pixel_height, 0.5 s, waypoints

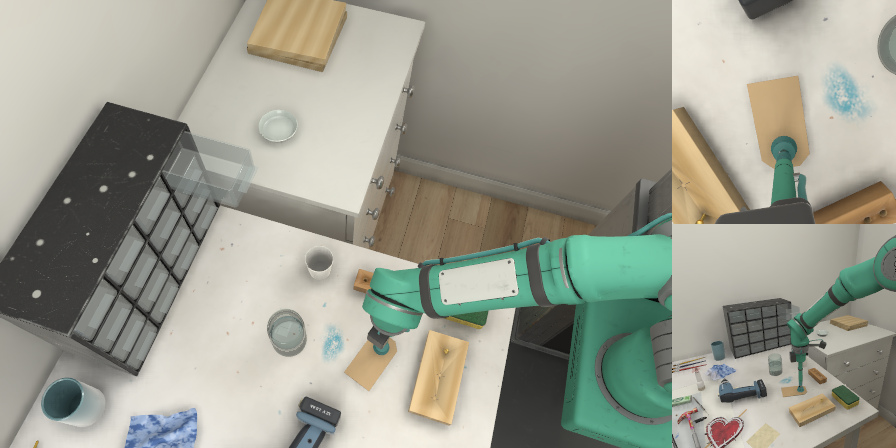R 89 1060 258, 0 100 0, -80 0 60, 0. Camera 1056, 0 89 45, 100 0 0

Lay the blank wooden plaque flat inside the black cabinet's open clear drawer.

R386330122
